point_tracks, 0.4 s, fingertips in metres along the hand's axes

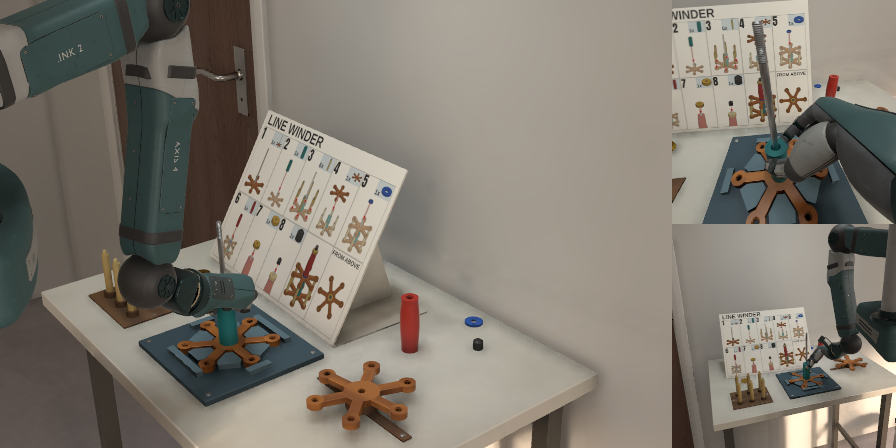R -167 128 1461, -13 39 91, 97 -12 19, 14, tips 16 25 124, 15 64 126, 7 45 62. Camera 1538, -3 -92 -40
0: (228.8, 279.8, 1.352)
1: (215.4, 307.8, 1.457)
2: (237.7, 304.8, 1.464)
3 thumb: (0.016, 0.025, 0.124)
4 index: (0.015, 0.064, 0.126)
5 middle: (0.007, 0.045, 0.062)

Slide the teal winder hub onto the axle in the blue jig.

0: (229.0, 279.8, 1.351)
1: (212.2, 308.3, 1.456)
2: (240.9, 304.4, 1.465)
3 thumb: (0.015, 0.017, 0.124)
4 index: (0.015, 0.073, 0.126)
5 middle: (0.007, 0.044, 0.065)
